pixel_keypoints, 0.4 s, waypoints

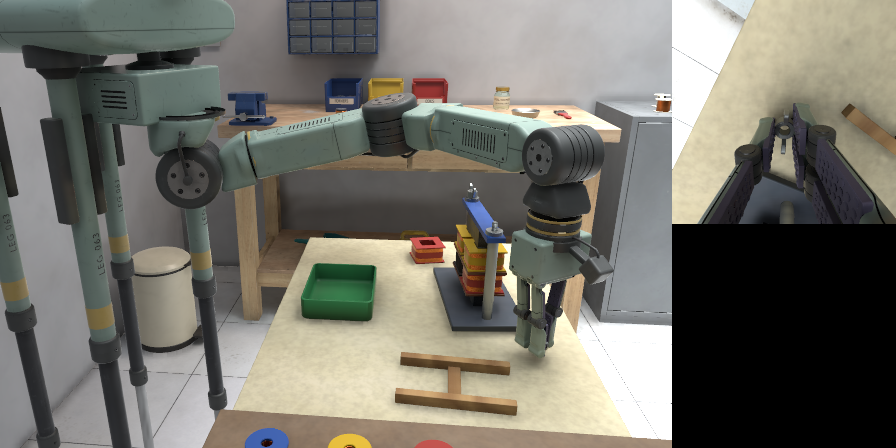R 270 149 752, 1 94 34, -90 15 -40, 15. Base. Camera 429, -1 -94 -33

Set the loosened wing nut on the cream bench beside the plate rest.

R709557508707675506690682509 B500500500
